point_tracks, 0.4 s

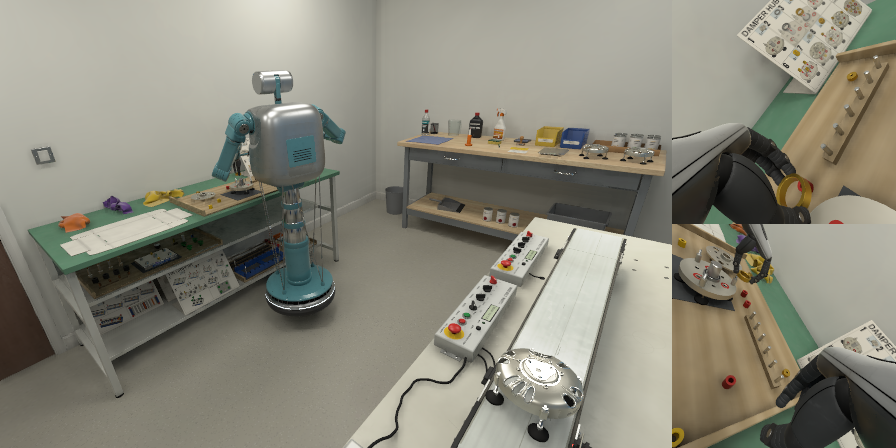R -341 -484 2531, 4 91 41, -99 -1 11, 12, tips 15 27 125, 15 66 126, 6 43 74. L -660 -345 2360, 3 91 42, 49 35 -80, 34, tips 15 -21 124, 24 -69 125, 6 -70 125. Base. Camera 739, -4 -91 -41
0: (286.3, 139.2, 2.483)
1: (290.1, 156.0, 2.529)
2: (285.7, 156.1, 2.533)
3: (0.015, 0.027, 0.125)
4: (0.015, 0.066, 0.126)
5: (0.006, 0.043, 0.074)
10: (234.3, 154.2, 2.310)
11: (238.1, 172.8, 2.338)
12: (236.0, 170.9, 2.381)
13: (0.015, -0.021, 0.124)
14: (0.024, -0.069, 0.125)
15: (0.006, -0.070, 0.125)
base: (0.000, 0.000, 0.000)

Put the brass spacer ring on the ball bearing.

0: (286.2, 139.2, 2.482)
1: (290.0, 155.9, 2.529)
2: (285.7, 156.0, 2.533)
10: (236.6, 156.2, 2.248)
11: (240.1, 175.0, 2.281)
12: (238.6, 173.6, 2.313)
13: (0.016, -0.032, 0.122)
14: (0.023, -0.064, 0.124)
15: (0.006, -0.064, 0.124)
